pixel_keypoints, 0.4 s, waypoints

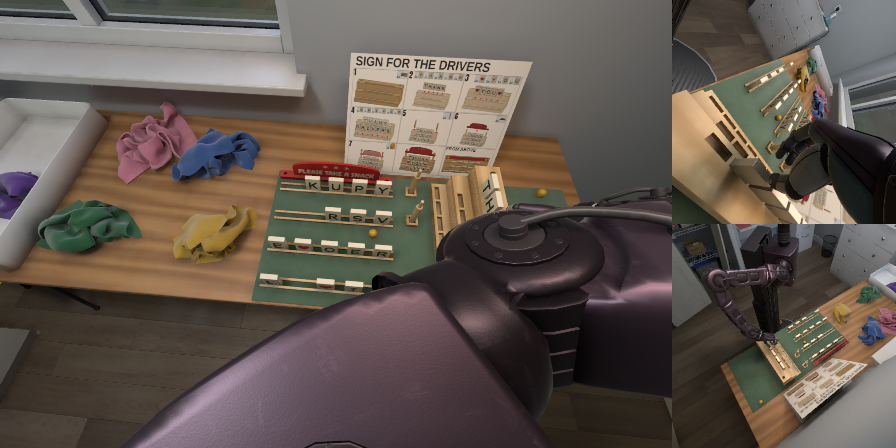R 329 18 518, 11 7 99, -99 -6 12, 18, tips 12 26 104, 19 56 104, 3 56 101, -8 34 55, -18 33 50. Base. Head -32 64. Camera 656, 0 -44 -90

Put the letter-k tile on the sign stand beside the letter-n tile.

R667488573630469560610475540t500495500i501502501m502501504r500500500l501500499 B500501500 E501500
